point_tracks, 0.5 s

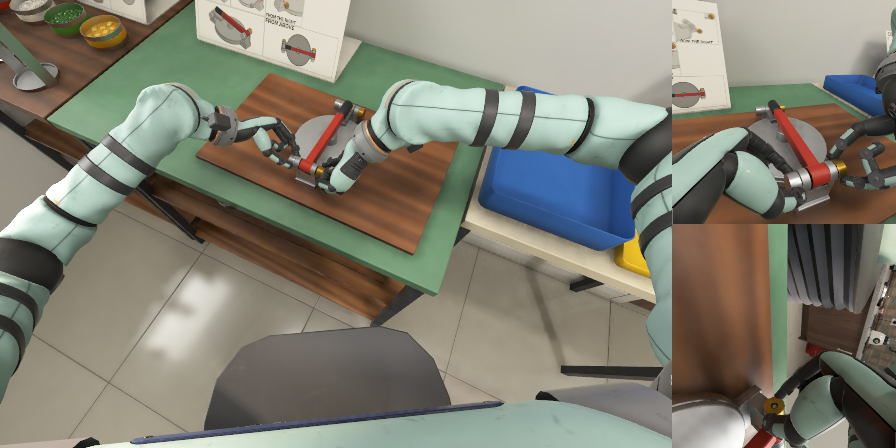R -24 -93 531, -55 -19 81, -42 90 -8, 8, tips 12 23 104, 14 51 105, 5 37 55. L -84 -125 543, 61 66 45, -44 75 -49, 8, tips 14 -24 104, 13 -53 105, 6 -37 57. Base. Head -5 54. Camera 504, 2 -43 -90
0: (363.0, 176.5, 0.433)
1: (325.3, 166.2, 0.532)
2: (318.8, 179.8, 0.530)
3: (0.012, 0.023, 0.104)
4: (0.014, 0.051, 0.105)
5: (0.005, 0.037, 0.055)
10: (243.3, 104.2, 0.489)
11: (286.9, 162.0, 0.536)
12: (294.5, 152.8, 0.550)
13: (0.014, -0.024, 0.104)
14: (0.013, -0.053, 0.105)
15: (0.006, -0.037, 0.057)
base: (0.000, 0.000, 0.000)
head: (-0.085, 0.946)

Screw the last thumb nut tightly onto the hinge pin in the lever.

0: (370.3, 161.5, 0.441)
1: (325.8, 164.9, 0.537)
2: (317.9, 177.6, 0.525)
3: (0.012, 0.021, 0.105)
4: (0.014, 0.052, 0.105)
5: (0.005, 0.037, 0.056)
10: (235.0, 113.9, 0.481)
11: (286.4, 164.4, 0.540)
12: (294.2, 151.2, 0.547)
13: (0.014, -0.022, 0.104)
14: (0.013, -0.054, 0.105)
head: (-0.086, 0.943)
